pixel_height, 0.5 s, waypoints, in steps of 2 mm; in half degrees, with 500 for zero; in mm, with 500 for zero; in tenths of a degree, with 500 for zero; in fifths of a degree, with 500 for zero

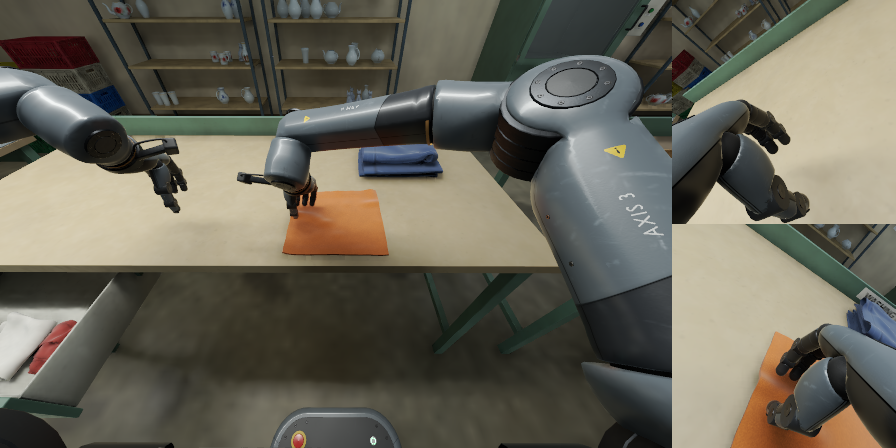R -103 398 455, -8 100 1, 13 0 99, 34, tips 17 26 122, 26 74 124, 6 80 124, -16 80 121. L -362 315 403, 0 100 0, 36 0 -93, 60, tips 17 -8 123, 27 -85 125, 6 -85 125, -16 -84 121. Base. Head 0 45. Camera 1238, 0 71 71, 100 0 0

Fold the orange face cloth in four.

R304201428500498500519t500486501i501507501m500502501r500502500 L192190460501506498487t501488499i500507499m500505499r500502500 B500500500
